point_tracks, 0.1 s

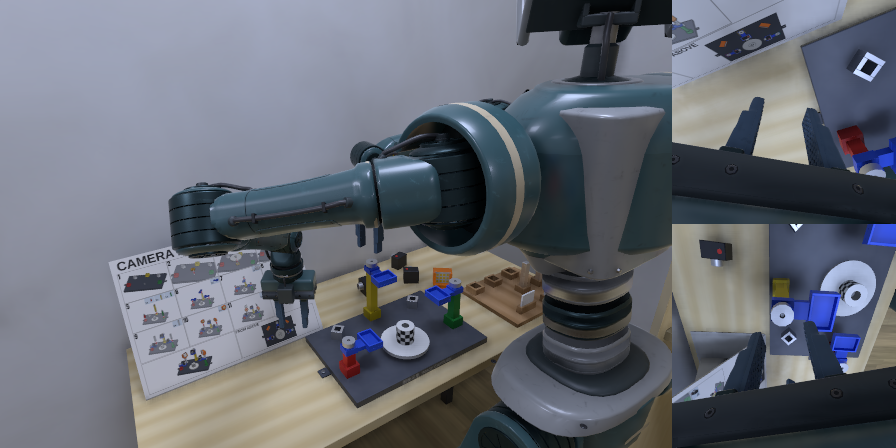R 79 48 959, 5 91 40, 70 25 -67, 40. L -94 217 912, 6 91 41, 99 -2 -10, 41. Base. Camera 662, -6 -91 -40
0: (367.5, 195.3, 0.911)
1: (359.2, 239.8, 0.979)
2: (378.5, 247.1, 0.939)
10: (287.1, 273.9, 0.863)
11: (306.1, 320.3, 0.909)
12: (279.5, 320.1, 0.915)
base: (0.000, 0.000, 0.000)

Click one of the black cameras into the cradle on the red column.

0: (366.8, 195.6, 0.910)
1: (358.6, 240.1, 0.978)
2: (378.0, 247.4, 0.938)
10: (286.4, 274.5, 0.863)
11: (305.6, 320.7, 0.908)
12: (278.9, 320.6, 0.915)
base: (-0.001, 0.021, -0.001)
